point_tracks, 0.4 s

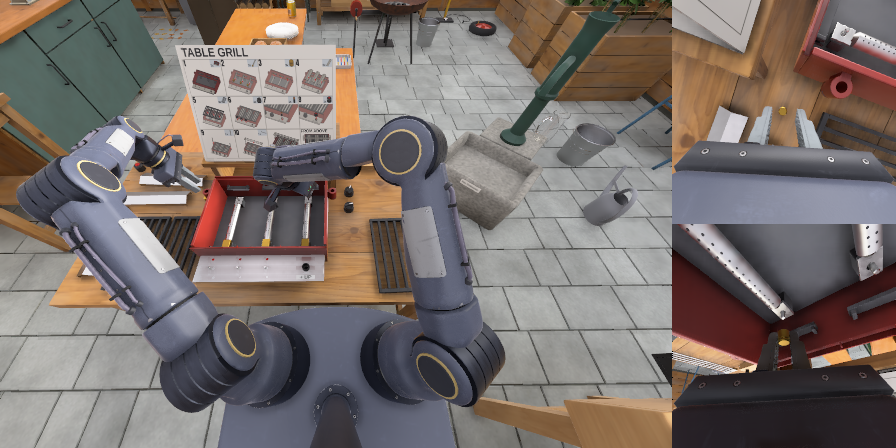R -93 -109 747, 24 9 97, -87 -42 26, 15. L -464 -131 783, 33 42 85, 27 82 -51, 31. Base. Camera 1504, 0 -53 -85
0: (289.2, 178.0, 0.631)
1: (310.2, 190.4, 0.742)
2: (301.0, 186.2, 0.751)
10: (160.0, 160.2, 0.681)
11: (194.4, 189.2, 0.770)
12: (194.9, 177.9, 0.796)
base: (0.000, 0.000, 0.000)

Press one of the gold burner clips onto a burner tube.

0: (290.2, 183.2, 0.647)
1: (308.7, 193.7, 0.760)
2: (303.5, 191.3, 0.765)
